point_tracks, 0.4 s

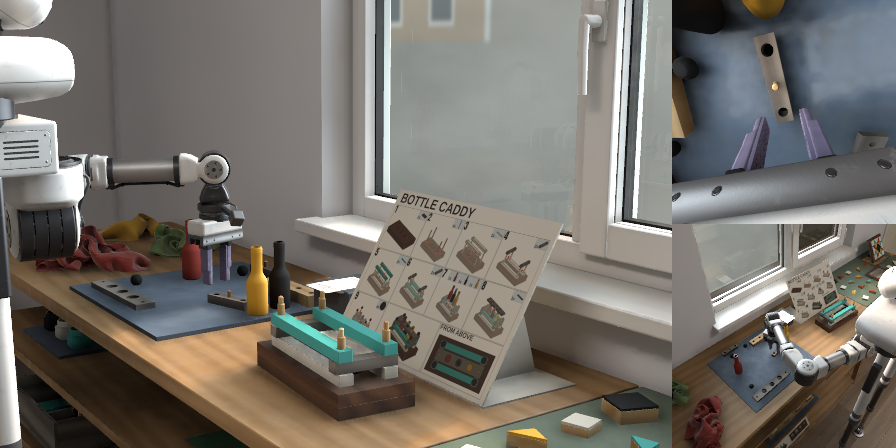R -244 107 2041, 0 98 17, -64 13 -76, 37. Base. Camera 538, 0 -98 -18
0: (214.1, 217.5, 2.020)
1: (225.4, 273.1, 2.063)
2: (205.1, 277.9, 2.020)
base: (0.000, 0.000, 0.000)

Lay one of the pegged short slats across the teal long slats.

0: (214.8, 233.0, 2.026)
1: (226.0, 288.1, 2.069)
2: (205.8, 293.2, 2.026)
